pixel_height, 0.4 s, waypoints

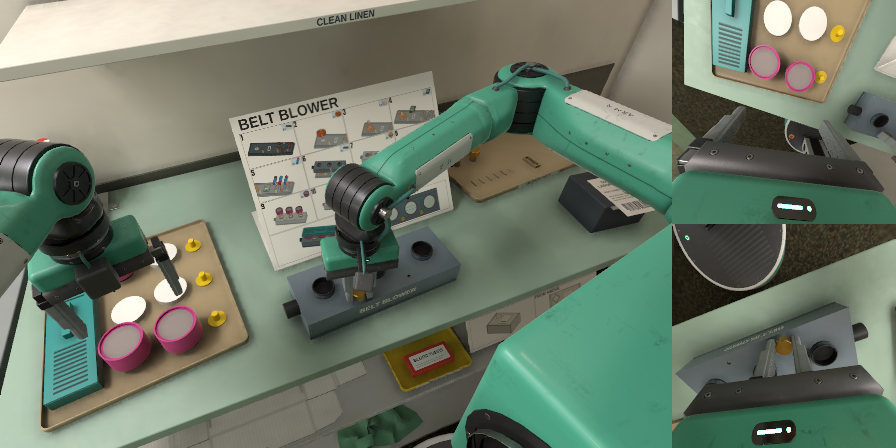R 18 544 389, 0 100 -1, -98 0 -20, 23. L -287 423 288, 0 100 0, 85 0 52, 110. Base. Camera 610, -3 70 71, 100 4 0

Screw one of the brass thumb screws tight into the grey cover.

R357291064500611499477 L128304187500500500500 B500499501
